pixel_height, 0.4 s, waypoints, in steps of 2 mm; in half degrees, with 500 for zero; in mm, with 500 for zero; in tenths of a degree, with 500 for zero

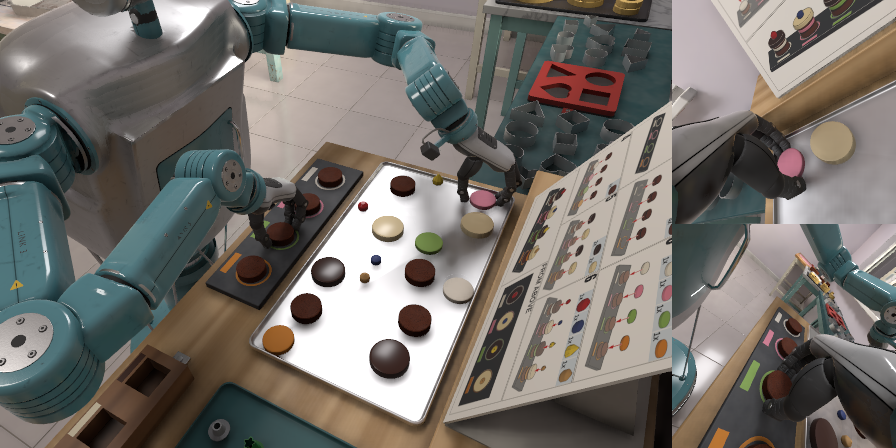R -129 576 580, 0 100 0, 63 0 78, 43, tips 15 17 125, 21 75 126, 4 75 126. L 232 584 654, 0 100 0, -99 0 15, 45, tips 15 -15 125, 21 -75 125, 4 -75 125. Base. Camera 1403, -4 70 72, 100 6 0

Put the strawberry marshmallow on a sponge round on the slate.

R278229415500501500514t500494500i500508500m500507500 L483195410500501500481t500494499i500505499m500504500 B500500500
